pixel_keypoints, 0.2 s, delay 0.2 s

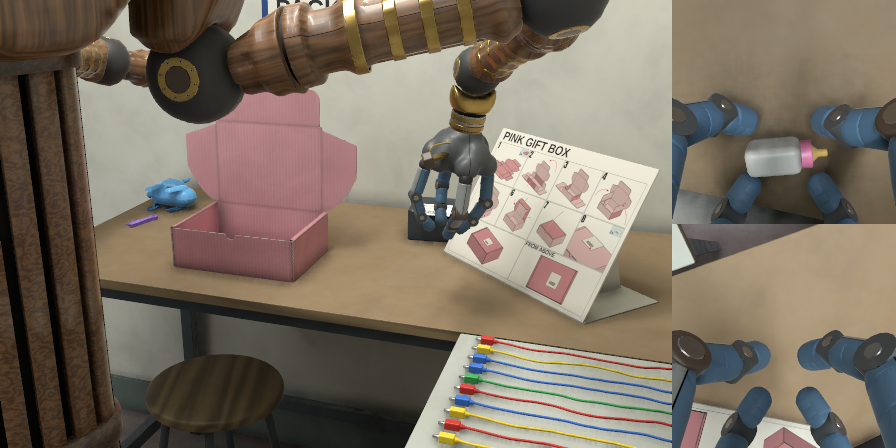R 198 -2 1439, -14 90 41, -11 -43 90, 36, tips 0 -28 179, 28 0 179, 0 28 179, -28 0 179. L -232 -79 2147, 1 95 32, -75 22 -62, 62, tips 0 41 179, 40 0 179, 0 -41 179, -41 0 179. Base. Camera 626, -1 -95 -32

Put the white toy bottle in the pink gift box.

R621405500610504505605490496t500507497i489500495m500489495r511500495 L412390500403459502424452499t500494500i495500500m500505500r504500500 B500500500
